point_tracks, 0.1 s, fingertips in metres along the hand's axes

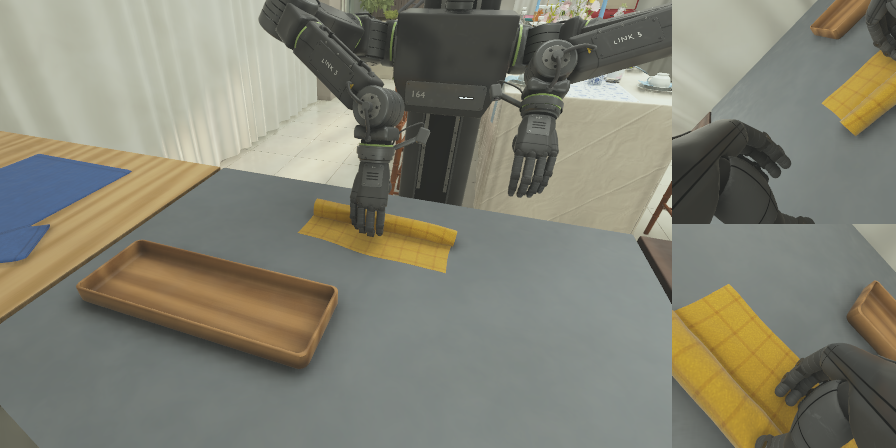R 81 -7 691, 11 64 76, -23 76 -60, 36, tips 12 15 105, 18 64 106, 3 64 106, -10 64 102, -23 66 92. L 319 -73 656, 0 83 55, 36 -51 78, 46, tips 12 -10 104, 18 -69 105, 3 -69 106, -11 -69 102, -23 -70 92. Base. Camera 403, 0 -83 -55
0: (376.8, 172.0, 0.599)
1: (380.4, 208.4, 0.708)
2: (375.7, 231.1, 0.674)
3 thumb: (0.012, 0.015, 0.105)
4 index: (0.018, 0.064, 0.106)
5 middle: (0.003, 0.064, 0.106)
6 ring: (-0.010, 0.064, 0.102)
7 little: (-0.023, 0.066, 0.092)
10: (534.0, 114.7, 0.590)
11: (513.6, 174.2, 0.682)
12: (514.2, 190.0, 0.631)
13 thumb: (0.012, -0.010, 0.104)
14 index: (0.018, -0.069, 0.105)
15 middle: (0.003, -0.069, 0.106)
16 ring: (-0.011, -0.069, 0.102)
17 little: (-0.023, -0.070, 0.092)
base: (0.000, 0.000, 0.000)

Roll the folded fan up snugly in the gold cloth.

0: (380.1, 159.6, 0.602)
1: (380.7, 204.6, 0.706)
2: (375.0, 227.6, 0.657)
3 thumb: (0.012, 0.008, 0.105)
4 index: (0.018, 0.068, 0.106)
5 middle: (0.003, 0.069, 0.106)
6 ring: (-0.010, 0.069, 0.102)
7 little: (-0.023, 0.071, 0.092)
10: (533.8, 114.7, 0.590)
11: (513.5, 174.3, 0.682)
12: (514.1, 190.0, 0.631)
13 thumb: (0.013, -0.010, 0.104)
